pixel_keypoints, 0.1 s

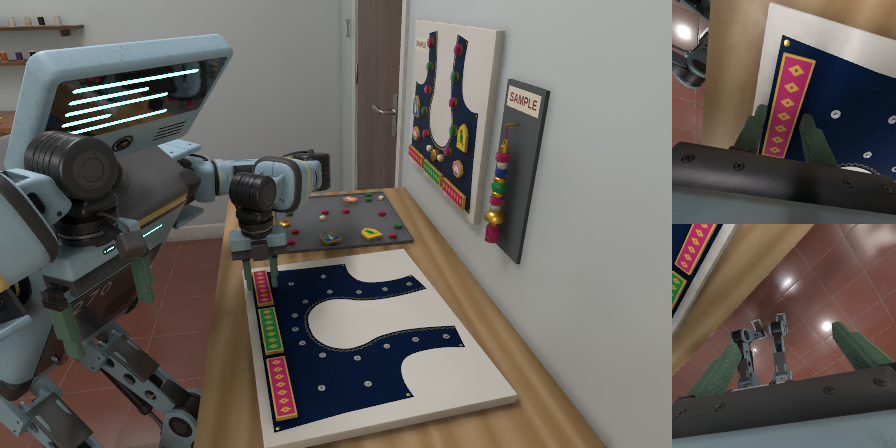R -289 123 614, 1 90 43, -36 41 -84, 110. L -158 124 1014, 2 90 43, 97 -12 21, 41. Base. Camera 590, -1 -90 -43

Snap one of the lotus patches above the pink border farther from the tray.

R256518500 L420505496441578497409584496 B500500500
